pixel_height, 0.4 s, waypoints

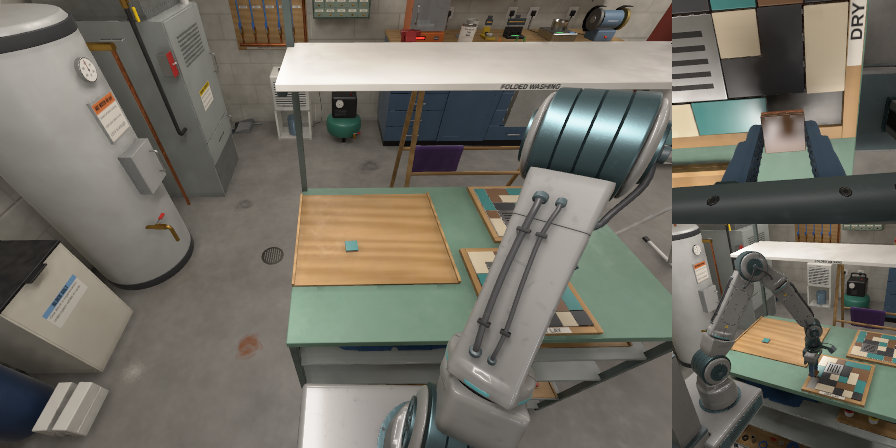R 421 658 376, 0 100 0, 4 0 -100, 38. Base. Camera 717, 0 72 69, 100 0 0

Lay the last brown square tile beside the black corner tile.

R503297055500501500490 B500500500
